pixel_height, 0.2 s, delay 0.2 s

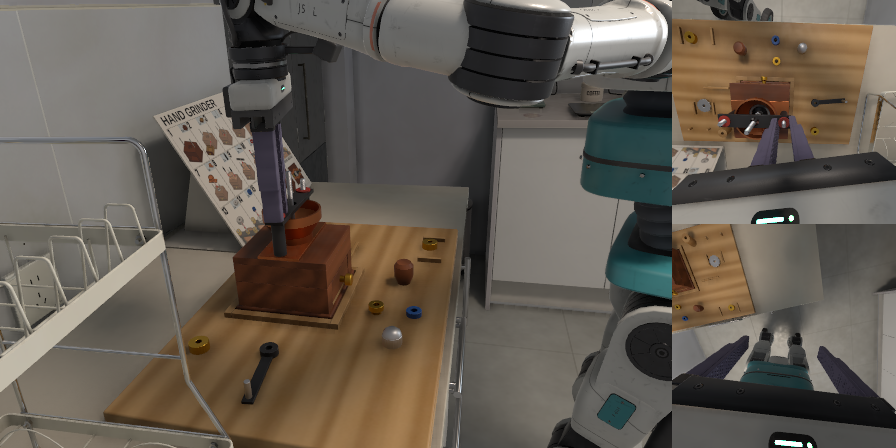R 302 67 1003, 0 100 0, 58 0 81, 128. L -91 235 637, 1 100 0, -9 0 -100, 20. Base. Camera 415, -2 38 93, 100 5 0

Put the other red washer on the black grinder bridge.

R503039347 L275208178500500500511 B500500500
